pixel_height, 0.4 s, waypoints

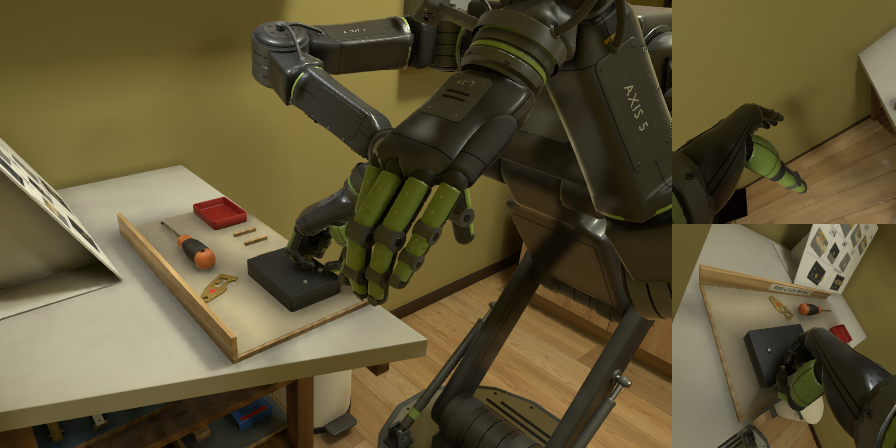R -15 437 716, 0 100 1, -98 0 20, 5, tips 18 33 106, 18 61 108, 7 44 74, -10 40 66, -21 39 59. L 65 205 370, 0 100 0, 80 0 60, 96, tips 15 12 123, 21 -106 124, 4 -106 125, -13 -107 122, -28 -104 102. Base. Camera 470, 1 44 90, 100 -2 0

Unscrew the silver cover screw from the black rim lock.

R320271032499501499495t500505500i501495500m500500500r500500500l500500500 L412250265500500500500 B500500500
